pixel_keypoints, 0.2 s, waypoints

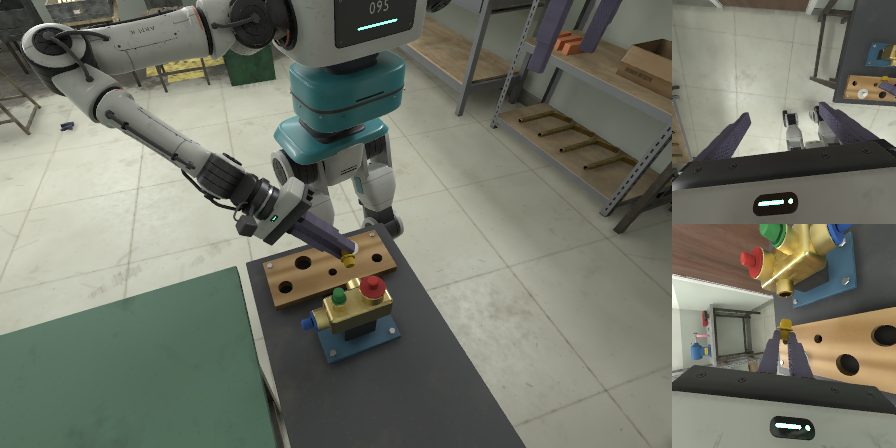R 16 49 666, 79 49 38, -61 54 58, 15. L 377 -282 572, 2 68 73, -84 41 -35, 128. Base. Camera 610, -2 -68 -74

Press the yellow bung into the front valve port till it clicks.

R453493489508539495500549478 L766125500 B500500500
